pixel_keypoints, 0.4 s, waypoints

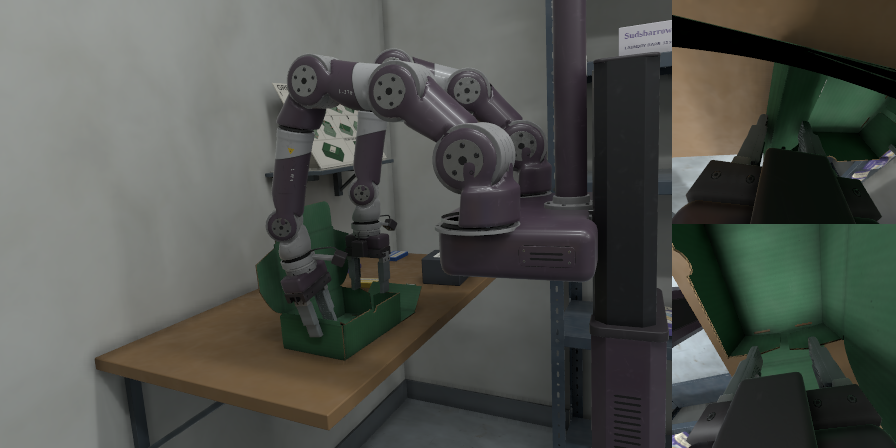R 81 145 1287, 7 98 16, -83 -3 56, 67. L -28 202 1103, 32 92 23, 51 -37 78, 45. Base. Camera 433, -8 -98 -16

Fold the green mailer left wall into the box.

R530520501551596499516591502 L465584527494660489482672501 B500500500
